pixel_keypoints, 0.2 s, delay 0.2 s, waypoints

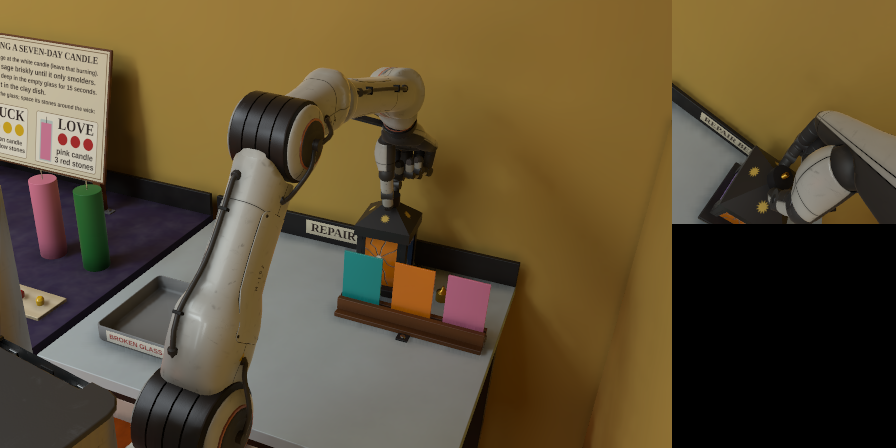R 116 -59 1447, -4 89 45, 33 -41 85, 16, tips 21 39 176, 21 91 178, 9 62 95, -14 58 85, -30 58 77. Base. Camera 1667, 4 -89 -45

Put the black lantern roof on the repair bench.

R558374498552458503554452494t504534489i506467487m500502495r499501495l500501497 B500500500
